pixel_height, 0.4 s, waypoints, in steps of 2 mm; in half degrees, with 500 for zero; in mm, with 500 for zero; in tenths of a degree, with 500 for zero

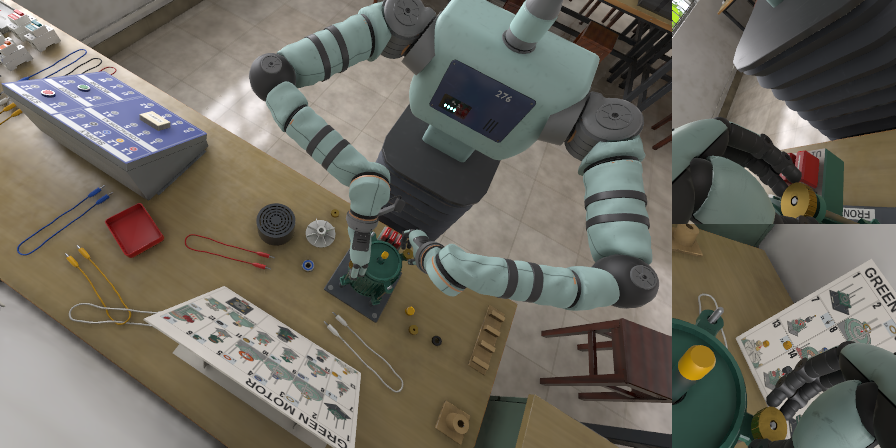R 147 685 242, 0 100 1, -9 1 -100, 25, tips 13 21 104, 20 58 105, 6 58 105. L 279 685 274, 0 100 0, 18 0 -98, 26, tips 12 -20 105, 20 -59 105, 5 -58 105. Base. Camera 1659, 13 89 44, 99 -15 0

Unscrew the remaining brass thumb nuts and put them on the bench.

R354263487499509501499t500500500i500500500 L408252488500509500501t500500500i500500500m500500500 B500500500
